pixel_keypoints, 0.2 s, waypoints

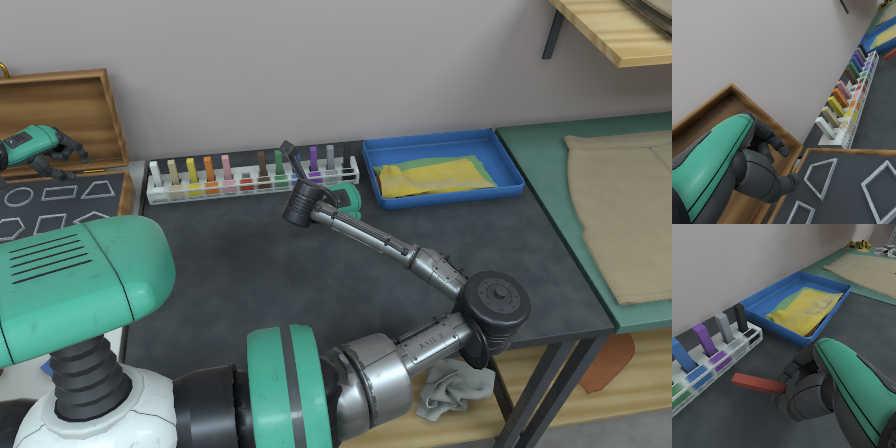R -13 -34 1079, -25 24 94, 89 -32 32, 2, tips 15 35 125, 16 60 125, 7 44 68, -10 41 60, -21 40 55. L -503 -111 1033, 29 35 89, -56 82 -15, 12, tips 15 -28 125, 16 -67 126, 6 -43 74, -10 -40 66, -22 -39 59. Base. Camera 1593, 1 -70 -72

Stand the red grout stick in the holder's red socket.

R506438490487468491495464490t500505499i501496499m500500500r501499500l500500500 L192367500235425500247401500t500500500i500500500m500500499r500500500l500500500 B500500500
